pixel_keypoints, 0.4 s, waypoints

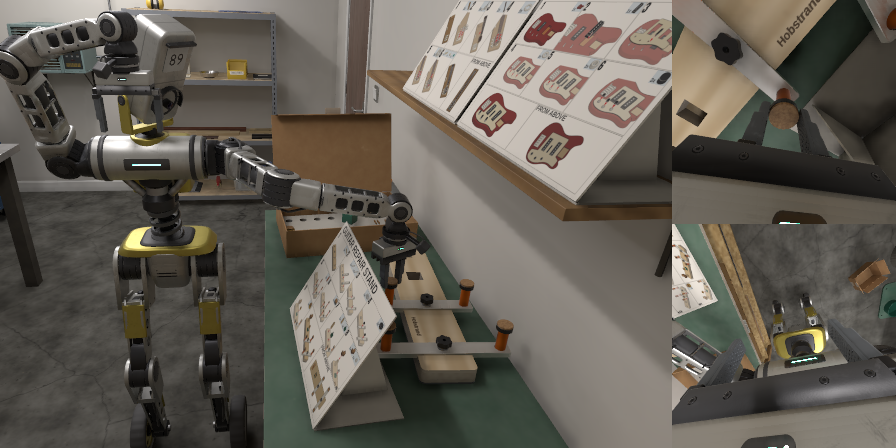R -462 -221 1078, -4 91 42, -99 2 -13, 110. L 145 149 1254, -4 91 42, -84 20 -51, 37. Base. Camera 783, 4 -91 -42

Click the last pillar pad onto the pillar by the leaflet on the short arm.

R289271500 L557524502550586509556583494
